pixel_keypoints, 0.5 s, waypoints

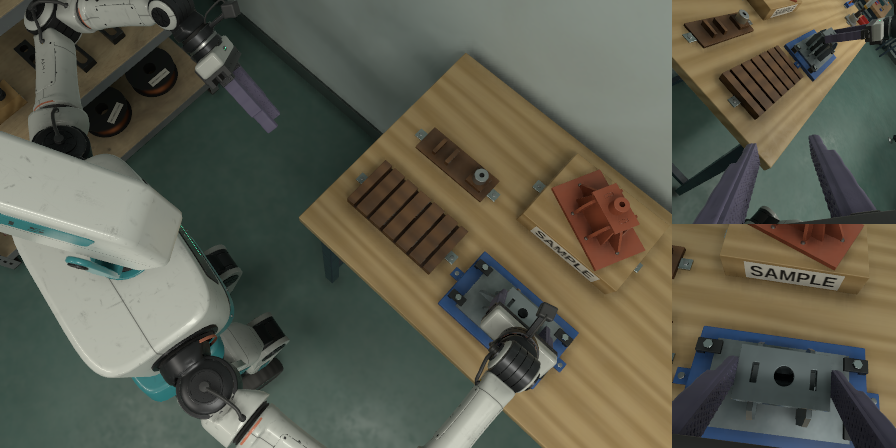R 369 178 1036, 38 -15 91, 72 67 -19, 95. L -128 -206 1023, 61 66 44, 2 54 -84, 53. Base. Camera 1155, 0 -27 -96

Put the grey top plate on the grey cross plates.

R680664507663606506704661507 L391270500432351502436333497 B500500500
